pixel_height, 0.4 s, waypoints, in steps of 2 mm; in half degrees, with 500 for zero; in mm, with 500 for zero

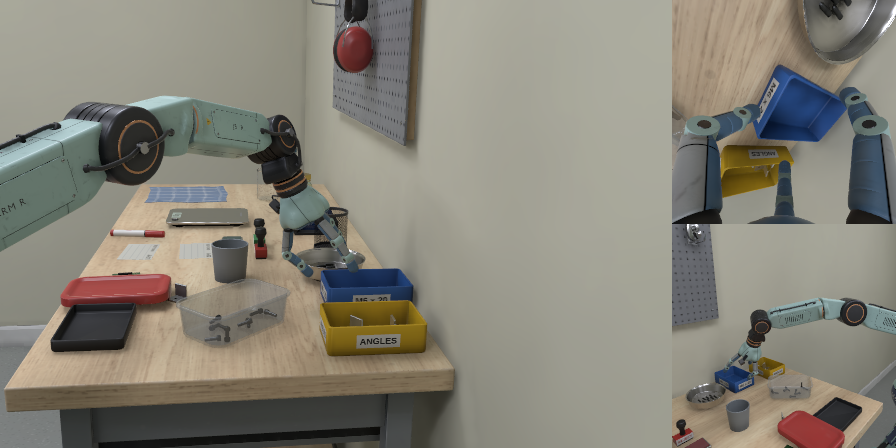R -7 372 1203, 42 90 11, 89 -43 12, 110, tips 0 -39 147, 66 38 149, -64 38 150. Camera 1359, 1 24 97, 100 -3 0

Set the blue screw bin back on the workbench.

R305226526500500500532t500458500i504502498m493502497
